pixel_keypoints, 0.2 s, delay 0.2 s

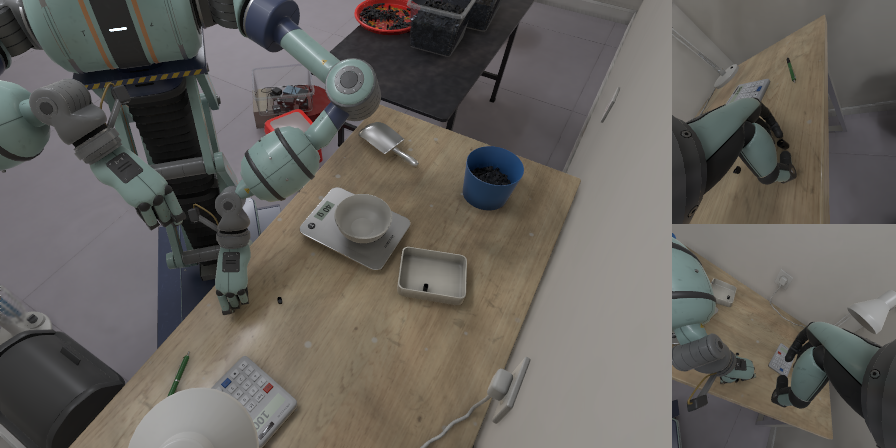R -283 -11 752, 1 61 79, 80 47 -38, 14, tips 17 26 106, 17 68 108, 6 43 74, -10 40 66. L -216 158 977, 1 61 79, 0 -79 61, 14, tips 17 -27 106, 17 -67 108, 6 -43 74, -10 -40 66. Camera 866, -1 -61 -79

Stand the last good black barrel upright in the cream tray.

R303412500t500500500i500500500m500500500r500500500 L387564499399601497397616502t501495500i501508500m500500499r500500500
